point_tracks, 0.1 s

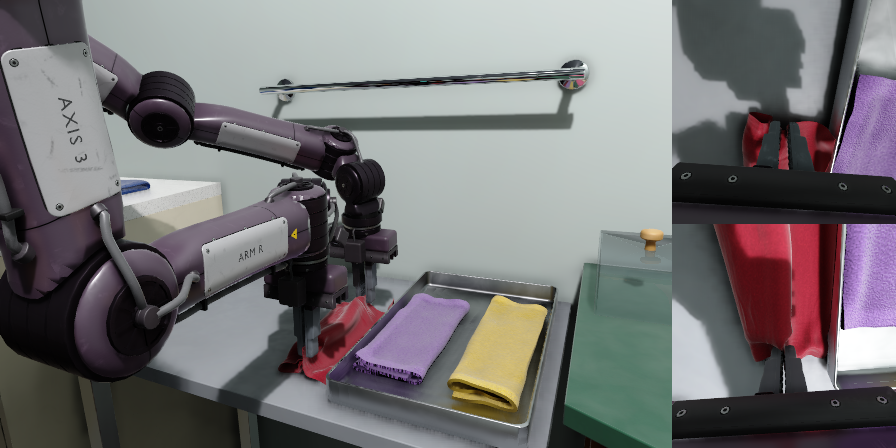R -40 175 715, 2 98 21, 89 8 -46, 3. L 53 127 897, 6 95 29, 89 8 -46, 8. Base. Camera 1104, -4 -97 -25
0: (303.8, 265.1, 0.689)
1: (300.2, 343.8, 0.720)
2: (313.8, 346.8, 0.710)
10: (361.5, 229.9, 0.862)
11: (372.0, 294.6, 0.891)
12: (357.5, 292.3, 0.904)
base: (0.000, 0.000, 0.000)

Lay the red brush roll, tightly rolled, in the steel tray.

0: (303.0, 263.1, 0.690)
1: (300.3, 342.1, 0.720)
2: (312.3, 344.7, 0.711)
10: (360.9, 228.2, 0.863)
11: (370.8, 292.7, 0.892)
12: (357.5, 290.7, 0.904)
